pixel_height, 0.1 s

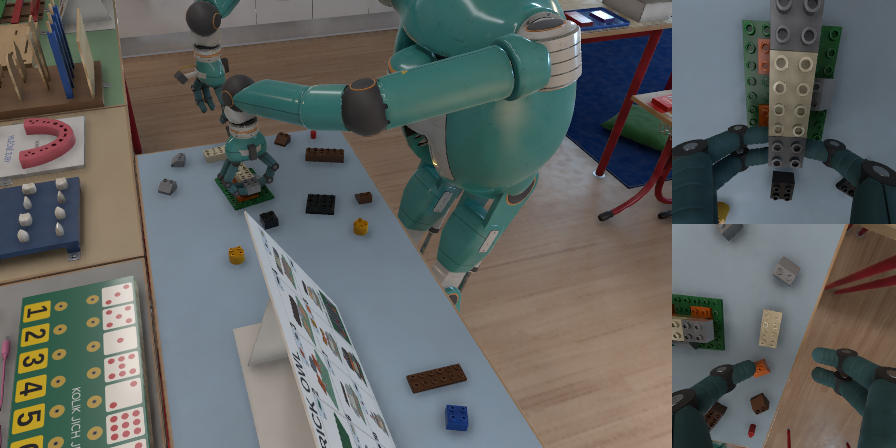R -272 701 1209, 0 100 0, -62 0 78, 56, tips 0 -37 135, 12 36 136, -12 36 136. L -169 771 1007, 2 100 -3, 86 0 50, 26, tips 0 24 129, 12 -19 130, -12 -19 130. Base. Camera 804, 2 65 76, 100 -3 0

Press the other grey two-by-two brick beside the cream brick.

R214114103500500500499t500500500i500500500m500500500 L250192024496501501485t500483492i500515493m500515493 B500500500
